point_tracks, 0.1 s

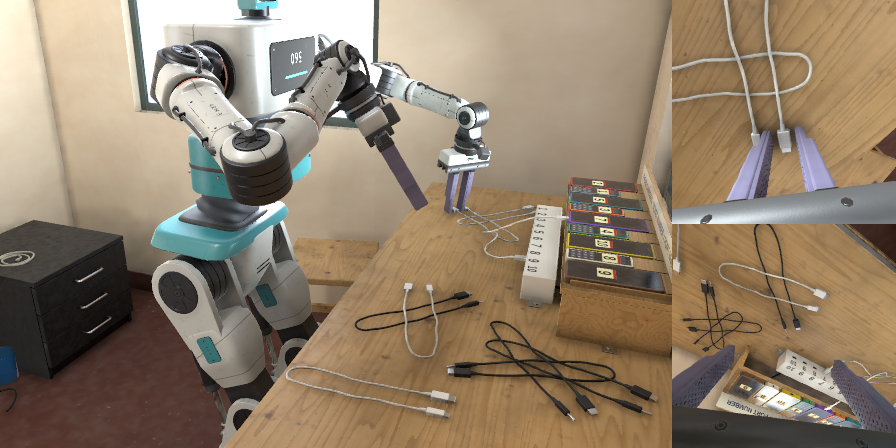R 137 -59 1040, 52 81 26, -2 -29 96, 128. L 321 -47 1574, -7 86 51, -91 15 -38, 30. Base. Camera 557, 0 -93 -37
0: (377.7, 133.0, 1.009)
1: (418.1, 200.8, 0.969)
2: (405.9, 181.0, 1.111)
10: (461.7, 165.3, 1.513)
11: (445.9, 206.9, 1.565)
12: (461.2, 204.3, 1.584)
base: (0.000, 0.000, 0.000)

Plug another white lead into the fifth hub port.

0: (377.6, 133.2, 1.009)
1: (418.0, 201.0, 0.969)
2: (405.8, 181.2, 1.111)
10: (461.7, 165.3, 1.513)
11: (450.5, 206.0, 1.570)
12: (456.7, 205.0, 1.578)
